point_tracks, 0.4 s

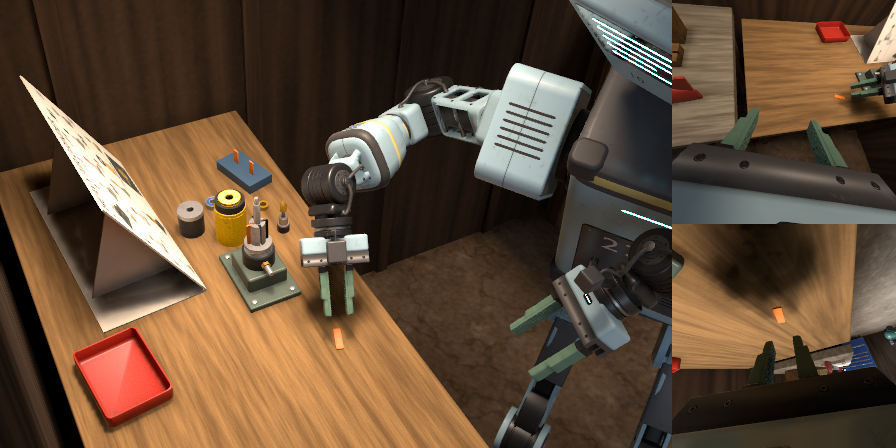R 4 141 1341, 8 100 -2, 99 -7 13, 26. L 264 169 1085, -73 58 37, -16 -67 72, 68. Base. Camera 1078, 4 -73 -68
0: (331.8, 235.8, 1.343)
1: (323.8, 308.3, 1.338)
2: (350.8, 305.9, 1.344)
10: (604.5, 299.8, 1.040)
11: (518.4, 322.8, 1.117)
12: (540.4, 373.7, 1.053)
base: (0.000, 0.000, 0.000)

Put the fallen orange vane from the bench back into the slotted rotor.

0: (332.3, 242.3, 1.353)
1: (324.4, 314.3, 1.347)
2: (351.2, 311.9, 1.353)
10: (604.6, 299.9, 1.040)
11: (518.4, 322.9, 1.116)
12: (540.4, 373.7, 1.053)
